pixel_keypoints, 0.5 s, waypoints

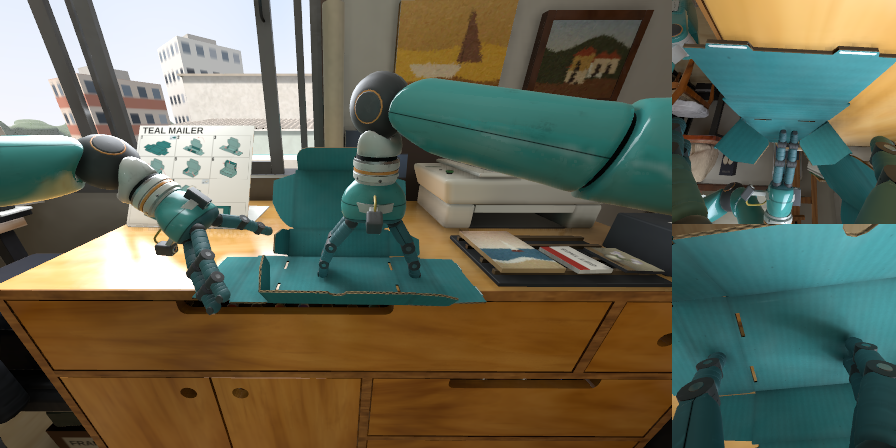R 54 71 380, 0 89 45, -100 -3 8, 126, tips 0 -74 146, 12 74 146, -12 75 146. L -130 57 371, 76 60 24, 2 -40 92, 126, tips 0 97 131, 12 -101 130, -12 -101 130. Base. Head 0 23. Camera 230, 0 -92 -39

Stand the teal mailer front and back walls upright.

R537472504575575505492571503t500504501i500484505m500499500 L377504532453534521426618539t500491507i500512507m500512507 E500499
